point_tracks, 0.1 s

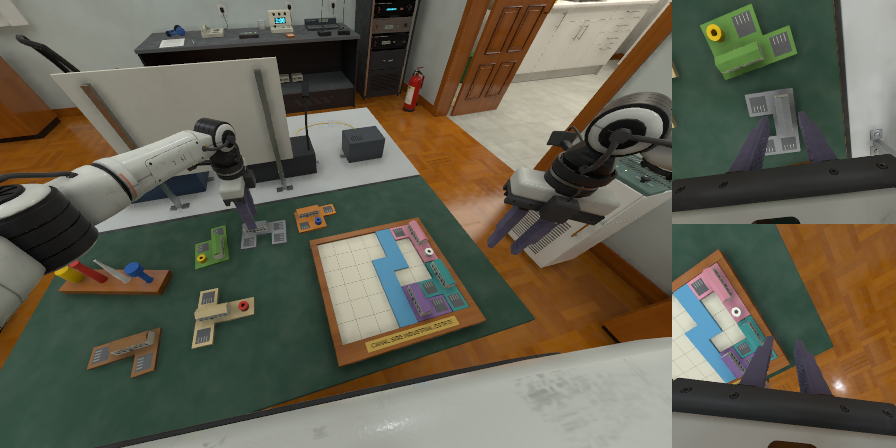R 357 42 474, 0 63 77, 92 30 -25, 34. L -248 -17 661, 0 64 77, -19 -76 63, 46. Base. Camera 1342, 0 -63 -77
0: (544.6, 203.2, 0.381)
1: (489.6, 238.9, 0.481)
2: (518.0, 247.1, 0.468)
10: (237.2, 186.1, 0.569)
11: (251.4, 209.1, 0.682)
12: (250.4, 225.8, 0.640)
base: (0.000, 0.000, 0.000)

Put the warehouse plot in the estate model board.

0: (544.5, 203.3, 0.382)
1: (489.6, 238.9, 0.481)
2: (518.0, 247.1, 0.468)
10: (237.0, 186.2, 0.569)
11: (251.2, 209.1, 0.682)
12: (250.2, 225.8, 0.641)
